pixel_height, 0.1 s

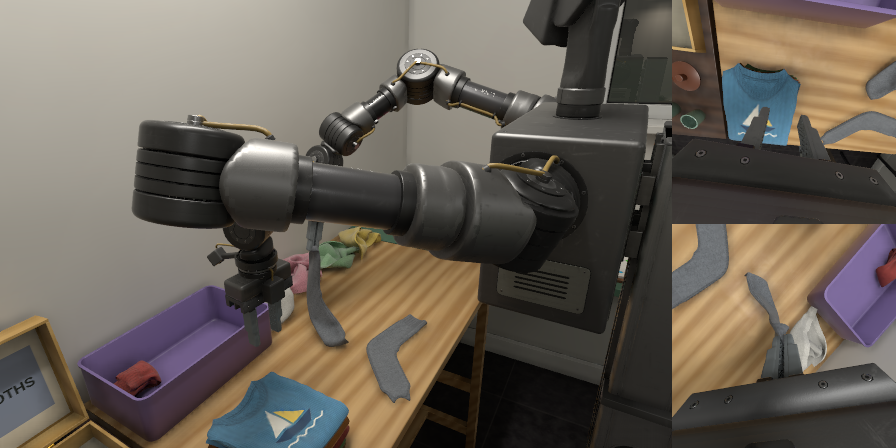R -76 451 988, -18 95 -27, -89 -27 -37, 3. L -144 460 653, 0 100 0, 63 0 78, 40. Base. Camera 662, -2 37 93, 100 4 0

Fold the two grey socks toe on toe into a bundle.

R315245205500500500501 L264330202 B500500500
